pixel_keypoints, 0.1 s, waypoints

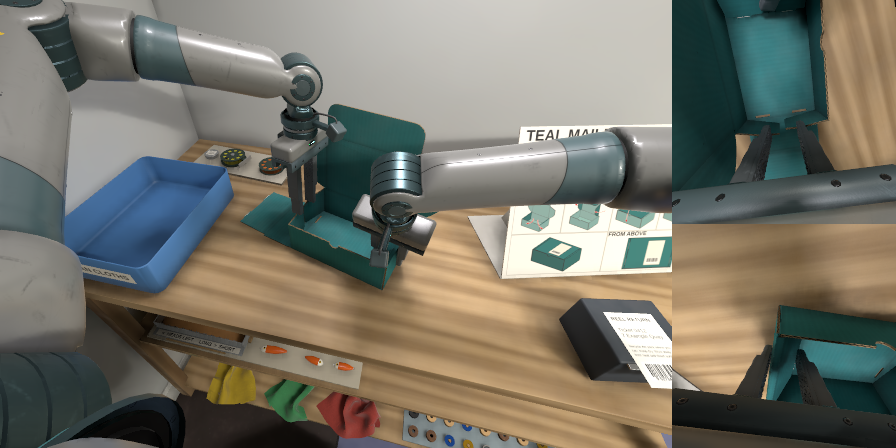R 111 62 634, 11 44 89, -88 -38 30, 38. L -72 -49 681, -3 74 67, -49 57 -66, 40. Base. Head 24 44. Camera 525, 1 -71 -70

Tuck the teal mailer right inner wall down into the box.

R552520490563552499546541493 L465400508459482505476458510 B500500500 E501500
